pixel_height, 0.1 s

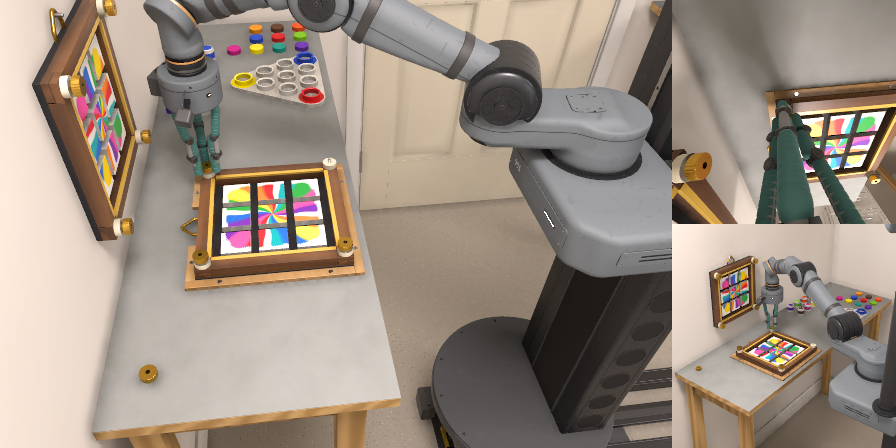R -243 646 841, 0 100 1, 70 0 72, 22. Camera 700, 0 69 72, 100 0 0

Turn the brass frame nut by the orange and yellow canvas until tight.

R205163054500556501491
